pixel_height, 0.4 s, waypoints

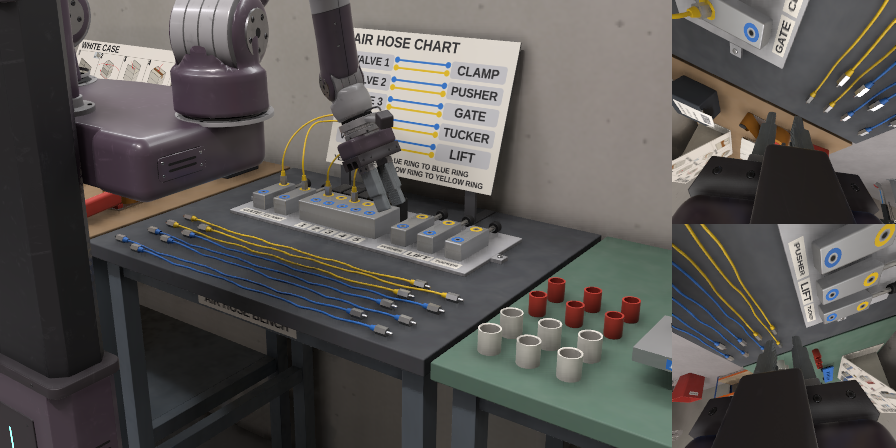R 83 492 1452, 35 90 -27, 75 -10 66, 24. L -265 492 1740, -25 90 37, -47 22 -86, 24. Base. Camera 621, -1 34 94, 100 2 0

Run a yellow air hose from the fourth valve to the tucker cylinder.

R415254061463483477500 L187192063505515552500 B500500500
